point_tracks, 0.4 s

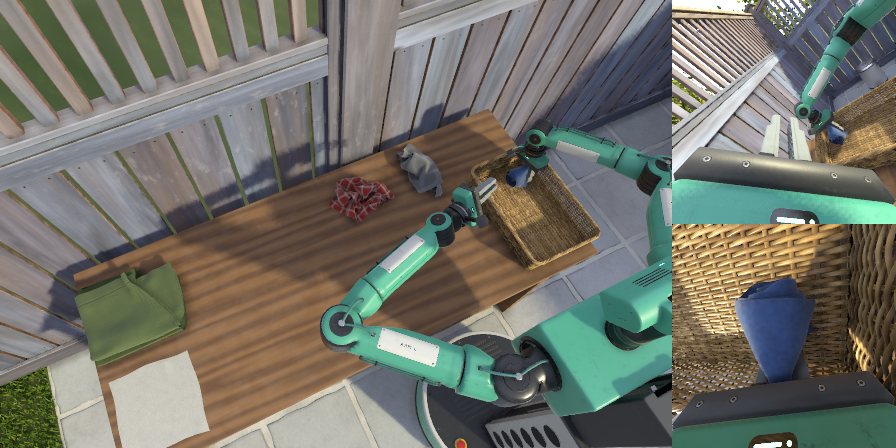R 703 -175 1738, 9 64 77, -42 -67 61, 15. L 430 -109 1304, 74 -60 29, 36 73 59, 11. Base. Camera 2326, 1 -43 -90
0: (532.8, 151.2, 1.646)
1: (528.6, 178.6, 1.728)
2: (522.3, 172.8, 1.749)
10: (461.4, 209.3, 1.269)
11: (491.1, 188.0, 1.313)
12: (489.2, 179.2, 1.295)
base: (0.000, 0.000, 0.000)

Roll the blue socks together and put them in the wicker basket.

0: (532.8, 151.2, 1.647)
1: (530.0, 179.9, 1.723)
2: (521.0, 171.6, 1.754)
10: (461.3, 209.3, 1.269)
11: (491.0, 188.0, 1.313)
12: (489.2, 179.2, 1.295)
